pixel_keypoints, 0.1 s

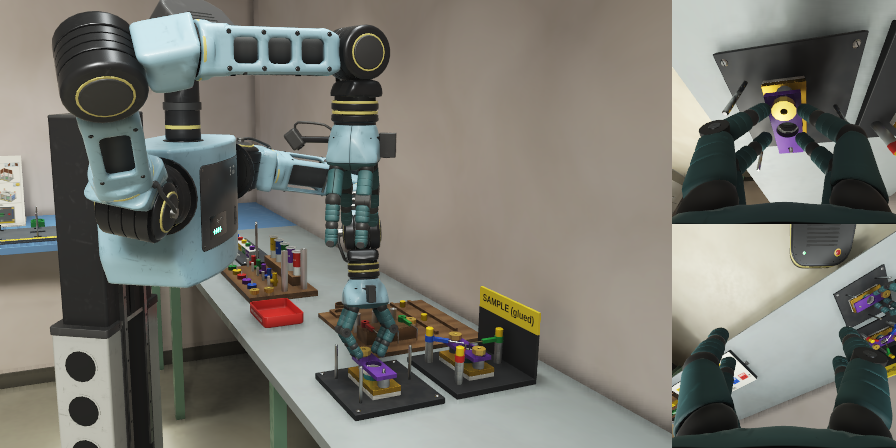R 23 3 911, -1 98 20, 16 -20 97, 112, tips 19 -66 131, 19 66 131, -19 66 131, -19 -66 131. L 58 235 1305, 4 100 0, 97 -4 25, 27, tips 18 21 131, 19 -22 131, -19 -21 131, -19 21 131. Base. Camera 566, 1 -98 -20

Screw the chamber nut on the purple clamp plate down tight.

R518365500509518500523488500 L527589500537684498523685502t500490499i500513497m500513498r500487498 B500500500
